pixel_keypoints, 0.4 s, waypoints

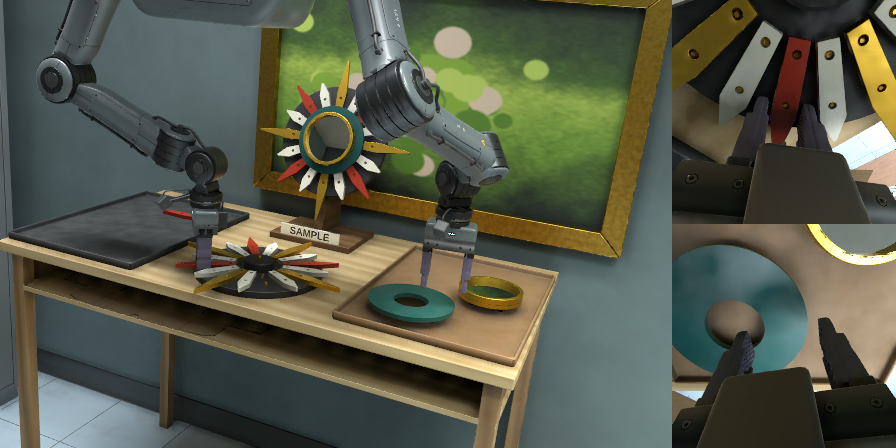R 209 114 1373, -9 96 28, 97 14 -18, 65. L -282 79 1506, -9 96 28, 23 29 -93, 31. Base. Camera 1358, 9 -95 -28

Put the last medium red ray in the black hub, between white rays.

R614498500 L368447505367534505367523505 B500500500
